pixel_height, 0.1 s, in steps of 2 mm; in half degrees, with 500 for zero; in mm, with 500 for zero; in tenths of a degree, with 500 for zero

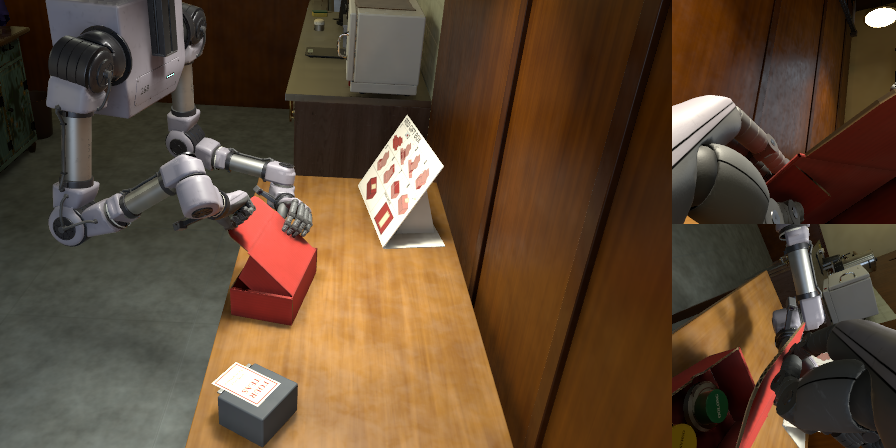R -175 762 1312, 50 85 18, -8 -16 98, 0, tips 32 78 94, 26 109 122, 5 40 64, -11 37 58, -27 36 54. L -91 834 1456, -16 34 -93, -66 67 36, 3, tips 14 -36 123, 21 -54 124, 5 -55 124, -11 -55 121, -32 -65 109. Base. Camera 1763, 2 49 87, 100 -5 0

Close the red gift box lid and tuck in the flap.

R238237490503509500500t500500500i500501499m500499500r500500500l500500500 L284229464500500500497t503476489i499516493m500509495r500502499l500501500 B500500500
